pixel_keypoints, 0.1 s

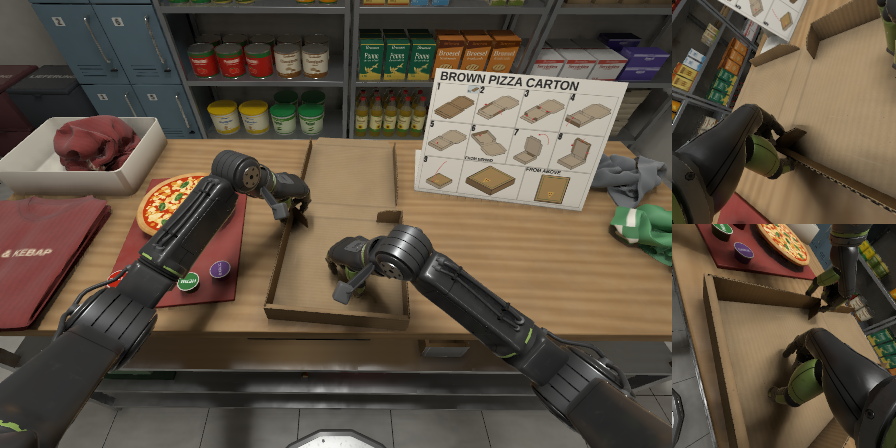R 19 117 641, 0 66 75, -65 -57 50, 35, tips 15 12 125, 15 81 125, 6 44 74, -10 40 66, -21 39 60. L -100 -22 737, -8 58 81, -75 51 -43, 16, tips 14 -24 124, 16 -67 125, 6 -44 73, -10 -40 65, -21 -39 59. Base. Head 0 49. Camera 577, 0 -66 -75

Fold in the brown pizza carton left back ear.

R510536511518602507499573511t500501499i500502500m500500500r500500500l500500500 L455437493453489503461484491t504475491i503522493m500500497r500500497l500500497 B500500500 E501499
